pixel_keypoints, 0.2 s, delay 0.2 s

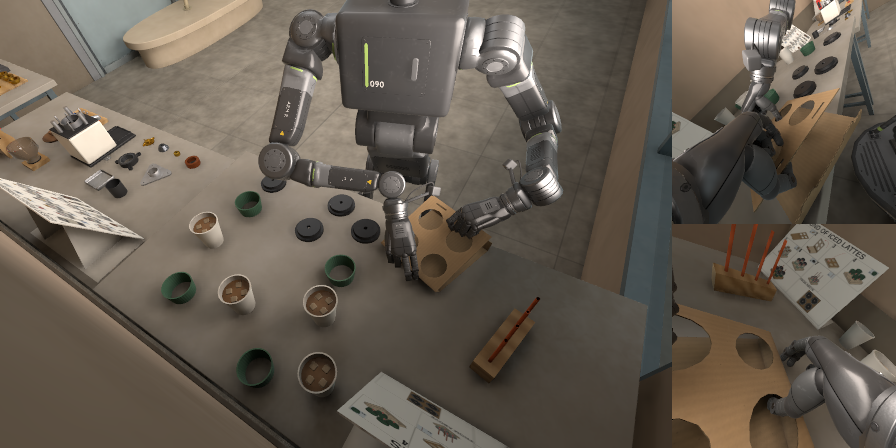R 198 108 947, 22 72 66, -3 68 -73, 60, tips 14 11 125, 24 87 126, 6 85 125, -10 41 65, -21 40 58. L 340 19 957, -17 61 77, 98 1 21, 12, tips 17 -28 107, 18 -66 107, 6 -43 72, -10 -41 64, -21 -39 58. Base. Camera 847, -9 -62 -78

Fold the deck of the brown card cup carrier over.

R564504517568534516566571511t501493499i500503499m500504500r500500501l500500501 L645466501627509500619509501t500498499i500500500m500500499r500500499l500500499 B500500500
